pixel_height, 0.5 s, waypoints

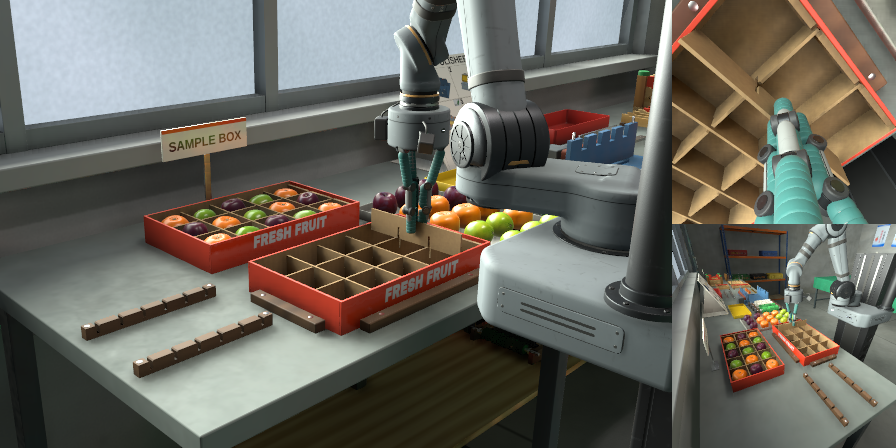R 139 424 1232, 1 100 -2, 71 0 70, 7. Base. Camera 497, 0 33 95, 100 -1 0

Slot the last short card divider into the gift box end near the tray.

R414237049501500500498
